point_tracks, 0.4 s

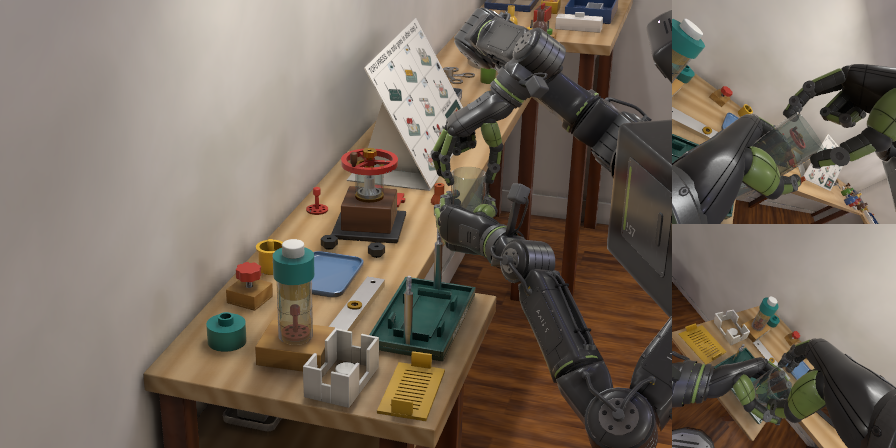R 215 -79 1814, 0 93 37, -100 1 -1, 49, tips 16 14 125, 24 77 126, 6 79 126, -10 43 56, -22 42 51. L 217 -42 1873, 16 -41 90, 99 6 -15, 34, tips 15 -14 124, 21 -65 126, 4 -62 125, -12 -63 122, -28 -70 109. Base. Camera 978, -1 -90 -43
0: (470.7, 102.4, 1.769)
1: (488.9, 174.1, 1.814)
2: (446.5, 174.4, 1.813)
3: (0.016, 0.014, 0.125)
4: (0.024, 0.077, 0.126)
5: (0.006, 0.079, 0.126)
6: (-0.010, 0.043, 0.056)
7: (-0.022, 0.042, 0.051)
10: (460.5, 227.8, 1.765)
11: (481.3, 199.0, 1.869)
12: (448.6, 197.3, 1.877)
13: (0.015, -0.014, 0.124)
14: (0.021, -0.065, 0.126)
15: (0.004, -0.062, 0.125)
16: (-0.012, -0.063, 0.122)
17: (-0.028, -0.070, 0.109)
base: (0.000, 0.000, 0.000)

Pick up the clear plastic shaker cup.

0: (470.8, 102.2, 1.769)
1: (484.4, 174.0, 1.814)
2: (451.0, 174.2, 1.813)
3: (0.016, 0.033, 0.122)
4: (0.023, 0.069, 0.125)
5: (0.006, 0.069, 0.123)
6: (-0.010, 0.044, 0.055)
10: (460.5, 227.8, 1.765)
11: (479.6, 198.8, 1.869)
12: (450.4, 197.3, 1.877)
14: (0.021, -0.061, 0.126)
15: (0.004, -0.054, 0.125)
16: (-0.012, -0.055, 0.122)
